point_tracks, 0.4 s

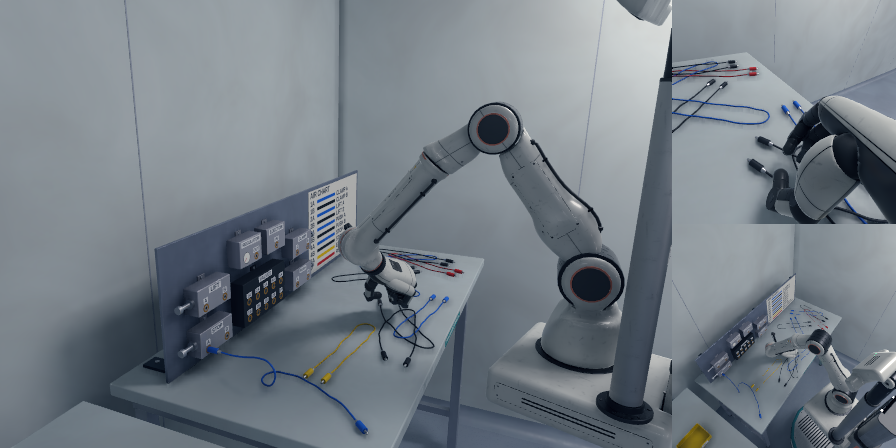R 140 212 1461, -14 71 69, 96 -7 27, 12, tips 25 43 154, 25 91 157, 9 62 105, -14 57 94, -30 56 84. Base. Camera 1471, 1 -97 -26
0: (393.7, 270.1, 1.378)
1: (379.0, 298.2, 1.457)
2: (389.7, 297.0, 1.465)
3: (0.025, 0.043, 0.154)
4: (0.025, 0.091, 0.157)
5: (0.009, 0.062, 0.105)
6: (-0.014, 0.057, 0.094)
7: (-0.030, 0.056, 0.084)
base: (0.000, 0.000, 0.000)

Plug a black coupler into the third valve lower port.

0: (390.8, 269.1, 1.397)
1: (376.4, 296.8, 1.475)
2: (387.0, 295.7, 1.484)
3: (0.025, 0.042, 0.154)
